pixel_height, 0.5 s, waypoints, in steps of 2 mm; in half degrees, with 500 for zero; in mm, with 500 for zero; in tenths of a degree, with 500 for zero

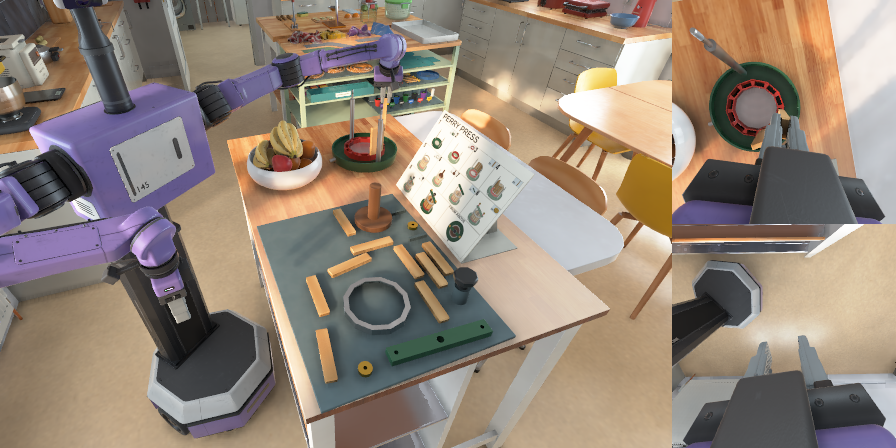R -338 643 507, 0 100 0, 49 0 -87, 38. L 174 528 1358, 2 92 38, 100 0 -5, 11. Base. Camera 1674, -1 64 77, 100 1 0

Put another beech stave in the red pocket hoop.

R179307515500500500499 L383112544499500500489 B500500500
